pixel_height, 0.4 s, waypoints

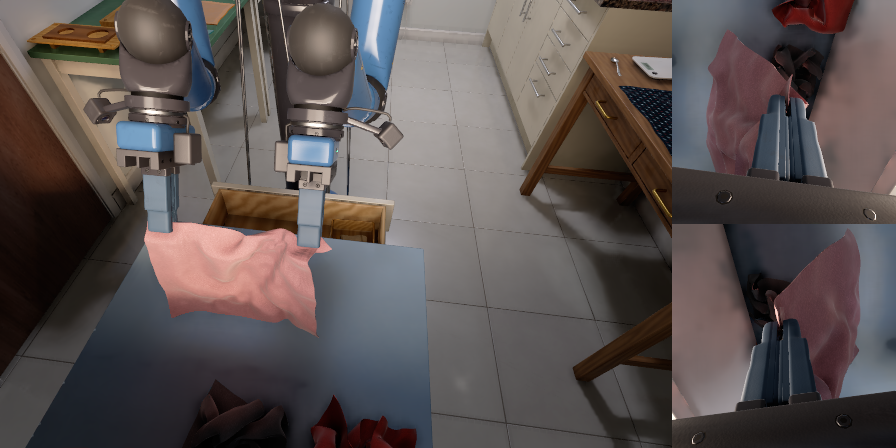R -214 360 305, -6 82 -57, 9 57 82, 2. L -23 358 283, -6 82 -57, -9 -57 -81, 2. Base. Camera 727, 2 76 65, 100 -3 0

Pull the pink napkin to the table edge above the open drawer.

R163220368500500500501 L310235370500500500501 B500501500
